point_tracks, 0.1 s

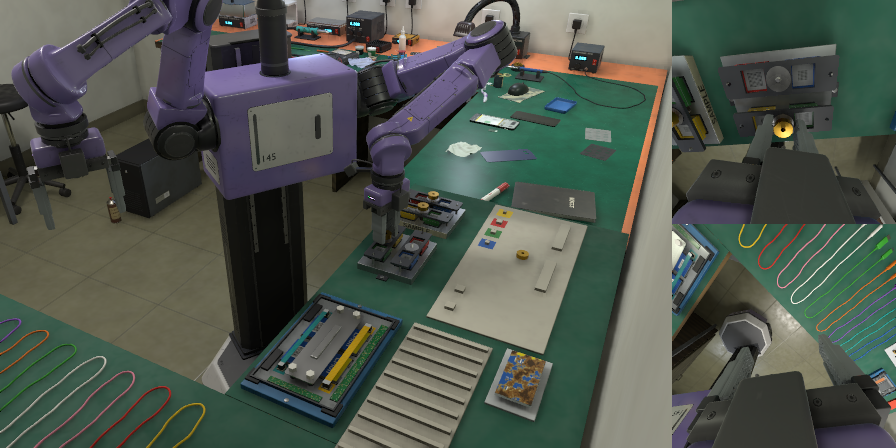R -390 -21 934, 1 85 53, -88 26 -40, 94. L 107 20 1299, 1 85 53, -70 39 -60, 31. Base. Camera 1563, -1 -85 -53
0: (65.2, 138.4, 0.870)
1: (121.7, 200.8, 0.956)
2: (44.9, 218.9, 0.911)
10: (386.3, 183.3, 1.236)
11: (376.7, 237.0, 1.284)
12: (392.1, 227.6, 1.315)
base: (0.000, 0.000, 0.000)

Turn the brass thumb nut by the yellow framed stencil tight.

0: (65.2, 138.5, 0.870)
1: (121.7, 200.8, 0.956)
2: (44.9, 218.9, 0.911)
10: (386.5, 183.0, 1.235)
11: (380.4, 237.9, 1.279)
12: (388.7, 226.1, 1.318)
